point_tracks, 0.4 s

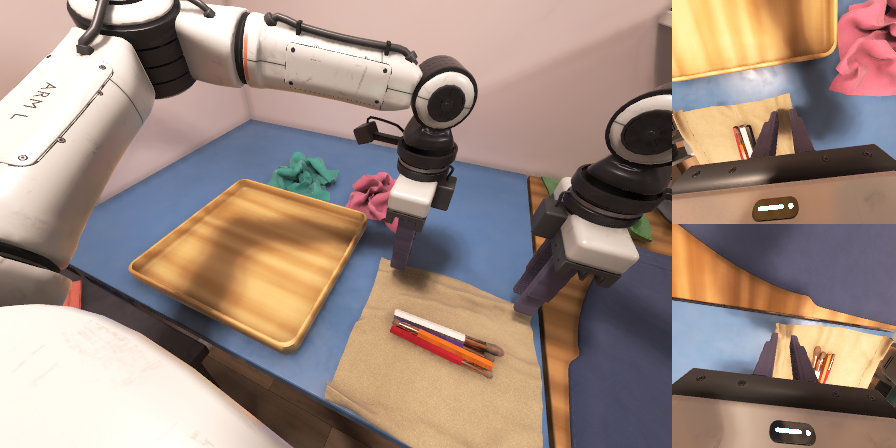R 278 107 407, 0 74 67, -42 61 -67, 23. L 110 53 468, 0 74 67, 42 -61 67, 21. Base. Head 32 42. Camera 398, 0 -74 -67
0: (571.4, 238.4, 0.327)
1: (524.3, 285.0, 0.422)
2: (525.4, 308.0, 0.393)
10: (413.9, 197.2, 0.388)
11: (403.5, 246.4, 0.482)
12: (397.0, 263.2, 0.454)
base: (0.000, 0.000, 0.000)
head: (0.558, 0.733)

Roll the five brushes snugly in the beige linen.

0: (569.2, 241.3, 0.330)
1: (522.8, 286.9, 0.425)
2: (523.8, 309.8, 0.396)
10: (413.2, 200.4, 0.392)
11: (403.0, 248.7, 0.486)
12: (396.5, 265.4, 0.458)
head: (0.561, 0.733)
